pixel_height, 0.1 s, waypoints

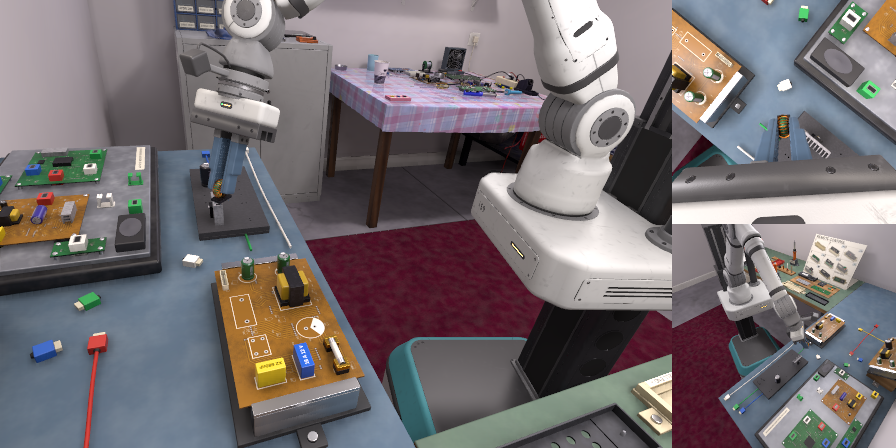R -140 255 522, -16 93 -33, -90 0 43, 12. Camera 358, 5 51 86, 100 -9 0

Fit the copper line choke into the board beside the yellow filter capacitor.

R233217103499463500488
